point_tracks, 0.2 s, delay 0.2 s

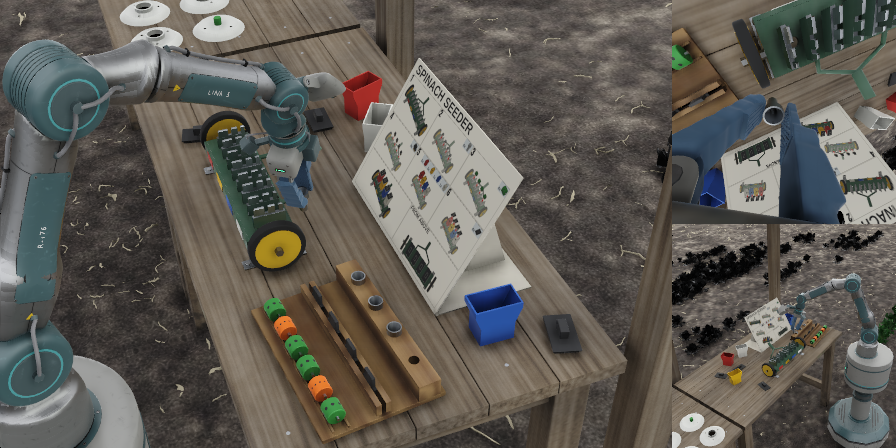R -60 -67 1660, 13 56 82, 27 -81 51, 24. Base. Camera 1196, -5 -76 -64
0: (290.3, 143.3, 1.561)
1: (297.9, 195.4, 1.648)
2: (305.0, 175.7, 1.671)
base: (0.000, 0.000, 0.000)

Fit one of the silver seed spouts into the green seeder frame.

0: (254.9, 114.0, 1.629)
1: (268.3, 162.8, 1.719)
2: (279.6, 146.9, 1.734)
